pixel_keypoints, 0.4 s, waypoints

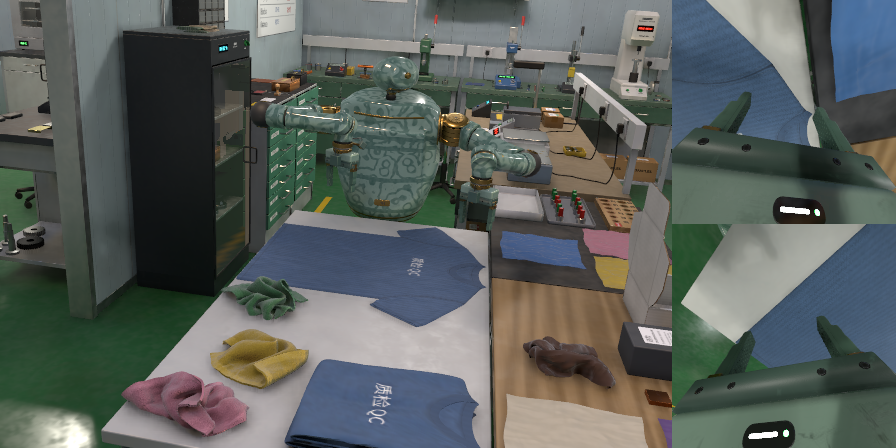R 16 -131 2248, -4 94 34, 76 25 -59, 87. L 447 -4 2113, -5 94 34, 76 26 -59, 87. Base. Camera 1599, 5 -94 -34

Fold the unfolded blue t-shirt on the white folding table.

R489405496480450499495461493 L640452500646512497625498503 B500500500
